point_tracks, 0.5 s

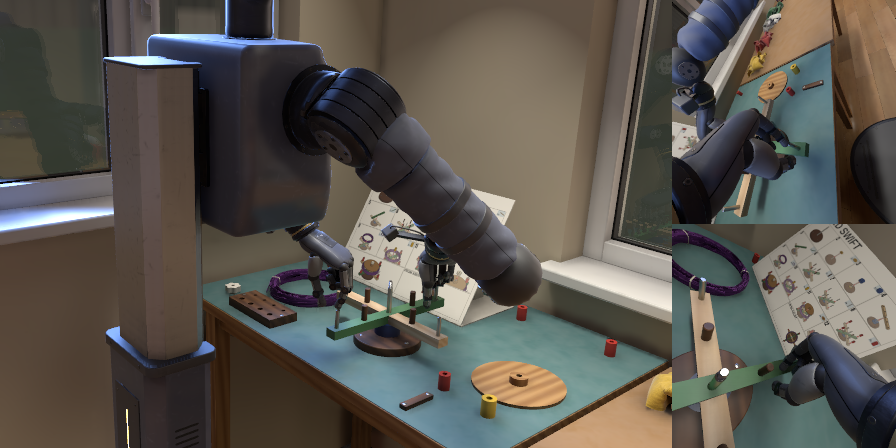R 190 155 1548, -3 95 31, 8 -31 95, 9, tips 15 29 124, 15 63 126, 6 43 74, -10 40 66, -21 40 59. L -11 148 1415, -1 95 30, -95 -11 30, 7, tips 16 -31 125, 15 -63 125, 6 -43 75, -10 -40 66, -21 -39 59. Base. Camera 658, 4 -96 -28
0: (429.9, 243.1, 1.510)
1: (426.0, 299.9, 1.534)
2: (425.4, 294.3, 1.561)
3: (0.015, 0.029, 0.124)
4: (0.015, 0.063, 0.126)
5: (0.006, 0.043, 0.074)
6: (-0.010, 0.040, 0.066)
7: (-0.021, 0.040, 0.059)
10: (330.0, 240.7, 1.380)
11: (322.8, 299.2, 1.419)
12: (335.9, 301.1, 1.411)
13: (0.016, -0.031, 0.125)
14: (0.015, -0.063, 0.125)
15: (0.006, -0.043, 0.075)
16: (-0.010, -0.040, 0.066)
17: (-0.021, -0.039, 0.059)
base: (0.000, 0.000, 0.000)

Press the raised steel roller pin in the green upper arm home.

0: (429.5, 242.1, 1.514)
1: (425.6, 299.5, 1.533)
2: (425.0, 293.6, 1.565)
4: (0.014, 0.070, 0.127)
5: (0.006, 0.044, 0.074)
7: (-0.022, 0.040, 0.059)
10: (331.5, 240.1, 1.377)
11: (322.1, 298.3, 1.417)
12: (336.9, 300.7, 1.408)
14: (0.014, -0.069, 0.127)
16: (-0.010, -0.040, 0.065)
17: (-0.021, -0.039, 0.060)
